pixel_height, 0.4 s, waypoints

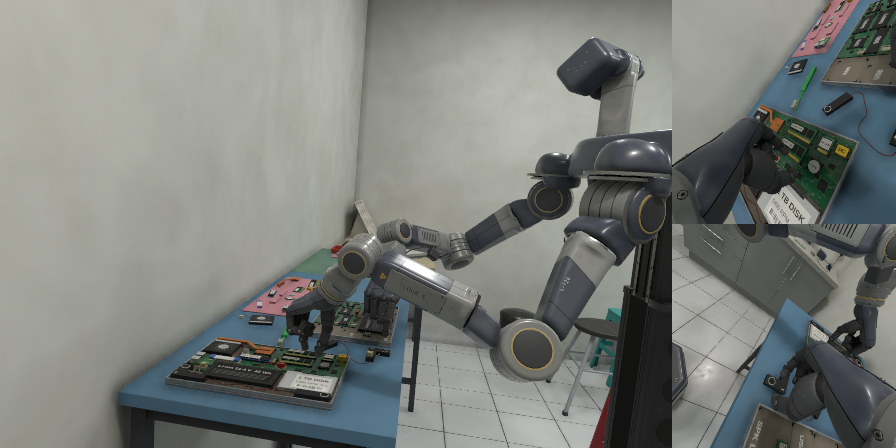R 141 347 1013, 1 100 1, -26 1 -97, 15, tips 15 26 124, 16 68 125, 6 44 74, -10 40 66, -22 39 60. L -25 345 872, -1 100 2, 76 2 -65, 11, tips 15 -29 125, 15 -65 126, 6 -44 74, -10 -40 66, -21 -39 60. Base. Camera 404, 1 11 99, 100 -7 0

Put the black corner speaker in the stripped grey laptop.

R384333049500494501501t500500500i500500500m500500500r500500500l500500500 L311345059500500500501t500501500i500500500m500500500r500500499l500500500 B500500500
